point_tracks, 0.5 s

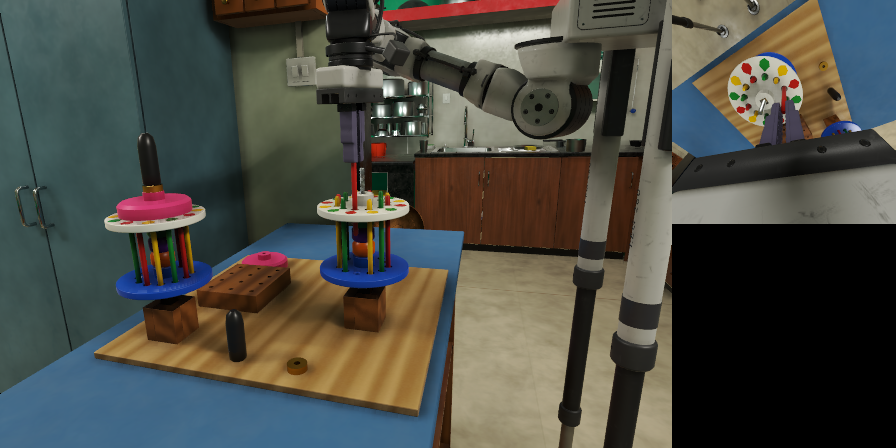R 26 -105 648, 4 97 26, -56 23 -80, 7. Base. Camera 1172, -4 -97 -25
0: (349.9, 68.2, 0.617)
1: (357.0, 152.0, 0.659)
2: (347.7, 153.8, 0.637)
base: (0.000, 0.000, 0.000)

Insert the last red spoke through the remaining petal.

0: (351.2, 115.2, 0.634)
1: (356.8, 194.5, 0.672)
2: (350.0, 196.8, 0.656)
